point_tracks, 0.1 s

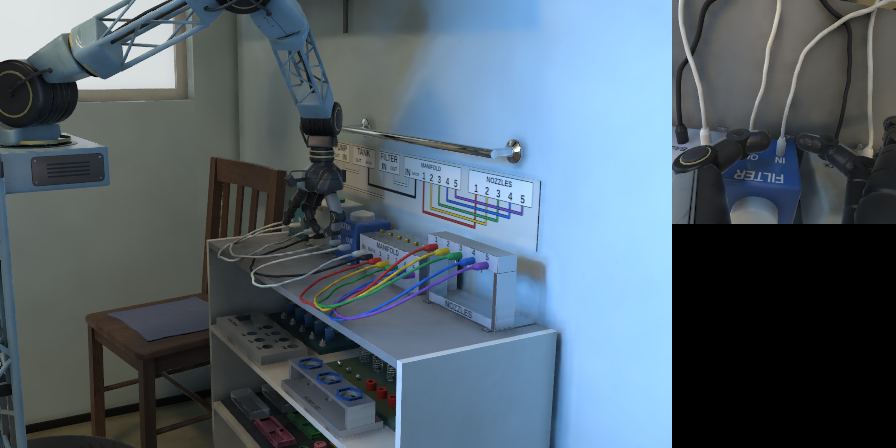R -33 22 1909, 0 98 21, -54 -17 82, 31, tips 0 -28 158, 30 124 157, 0 26 160, -30 124 157. Camera 491, 0 -98 -21
0: (321.1, 183.4, 1.884)
1: (326.8, 234.1, 1.888)
2: (315.9, 230.3, 1.930)
3: (0.000, -0.028, 0.158)
4: (0.030, 0.124, 0.157)
5: (0.000, 0.026, 0.160)
6: (-0.030, 0.124, 0.157)

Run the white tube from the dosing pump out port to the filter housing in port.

0: (311.4, 167.5, 1.863)
1: (317.1, 218.8, 1.867)
2: (306.3, 215.3, 1.909)
3: (0.000, -0.028, 0.157)
